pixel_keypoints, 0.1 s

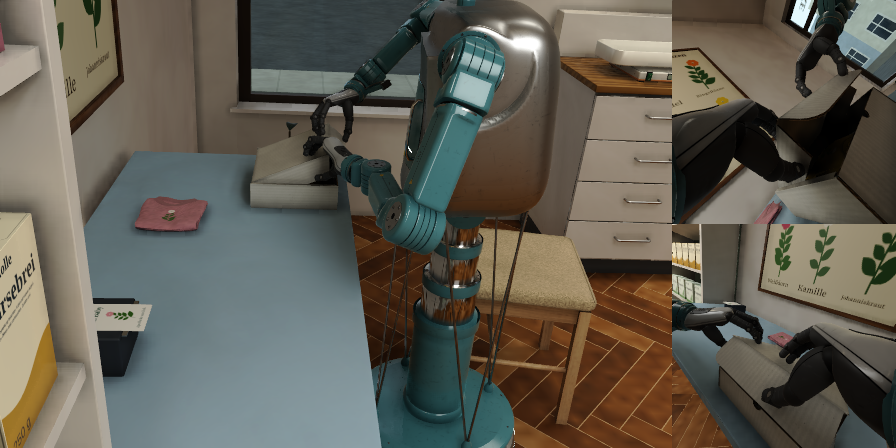R -6 -235 1751, -9 98 -17, -86 -16 -48, 56, tips 16 11 125, 21 82 125, 4 82 125. L -51 -147 1646, -61 29 74, 31 94 -11, 49, tips 15 -14 125, 21 -78 125, 4 -79 125. Base. Camera 710, 5 -90 -44

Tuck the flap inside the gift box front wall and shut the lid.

R500303496510373497482362496t500500500i500500500m500499500 L508382500482427500474392500t501498500i499503500m500500500 B500500500
